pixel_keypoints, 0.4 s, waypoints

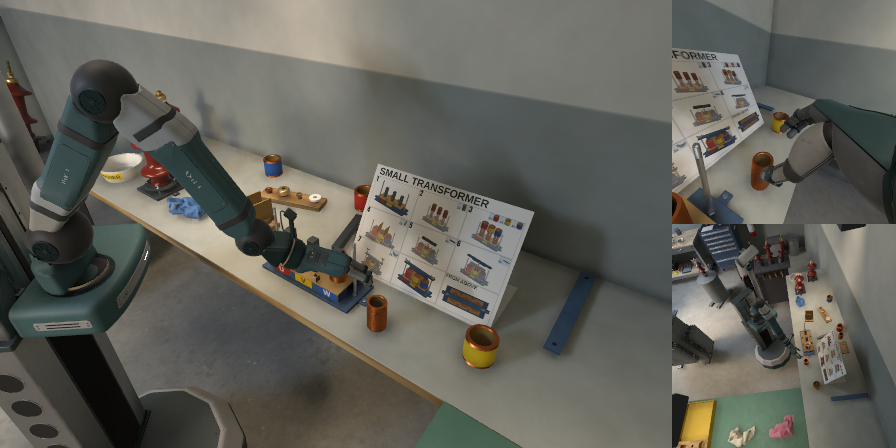R 35 114 960, 49 44 75, 81 9 -58, 63, tips 15 8 125, 21 86 126, 4 86 126. Base. Camera 814, -4 -82 -57

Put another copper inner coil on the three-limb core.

R481611497505602501532636489t500500500i500500500m500500500
